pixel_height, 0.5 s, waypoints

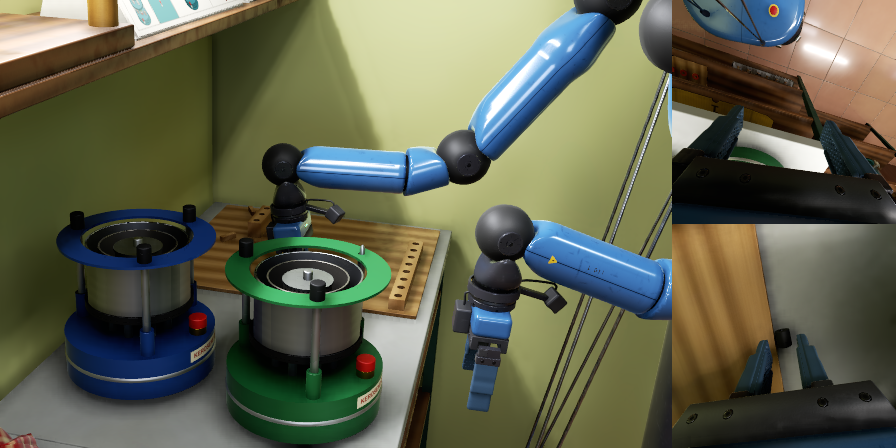R -32 664 1422, 17 98 -3, -18 0 -98, 32. L 226 619 1022, -6 100 0, -8 0 -100, 94. Base. Camera 719, 2 36 93, 100 -5 0

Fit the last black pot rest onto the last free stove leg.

R298294026500500500496
